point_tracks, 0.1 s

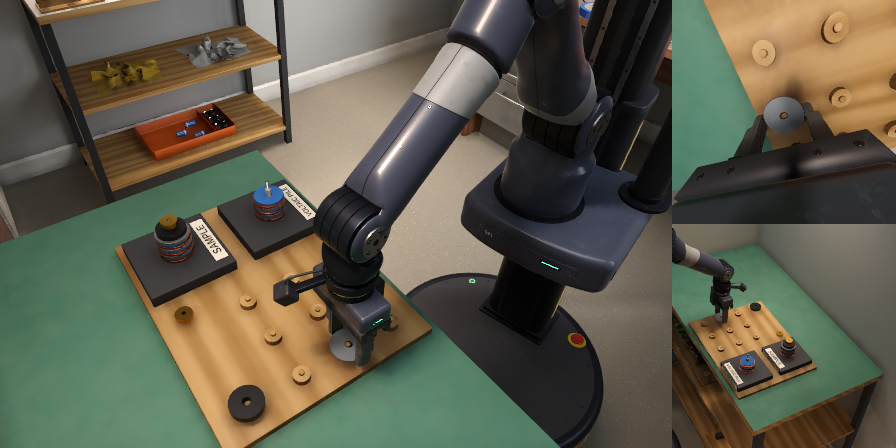R 18 165 738, 0 73 68, -57 -56 60, 54. Base. Camera 656, 1 -74 -68
0: (349.4, 283.9, 0.657)
1: (363.6, 357.9, 0.716)
2: (333.0, 322.0, 0.760)
base: (0.000, 0.000, 0.000)

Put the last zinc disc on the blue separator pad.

0: (349.3, 277.9, 0.649)
1: (360.8, 349.9, 0.712)
2: (335.2, 320.2, 0.749)
